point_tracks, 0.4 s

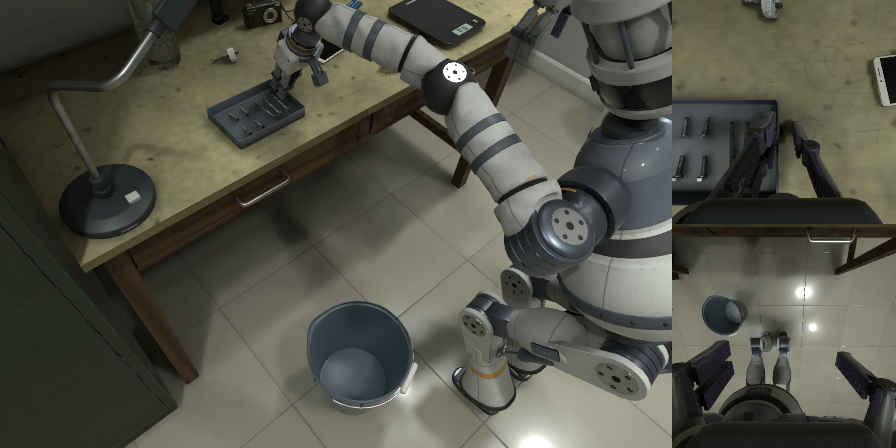R 382 -338 893, -5 59 81, 76 -50 41, 120. L -112 -307 1029, -32 27 91, 75 -52 42, 20. Camera 1443, 4 -59 -81
0: (562.1, -16.3, 0.797)
1: (512.6, 59.7, 0.865)
2: (555.4, 34.3, 0.922)
10: (297.4, 50.7, 0.920)
11: (291.4, 80.2, 1.037)
12: (276.9, 87.4, 1.020)

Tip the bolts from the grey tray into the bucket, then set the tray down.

0: (562.1, -16.3, 0.797)
1: (512.6, 59.7, 0.864)
2: (555.4, 34.4, 0.922)
10: (297.4, 50.6, 0.920)
11: (287.9, 81.9, 1.033)
12: (280.6, 85.5, 1.024)
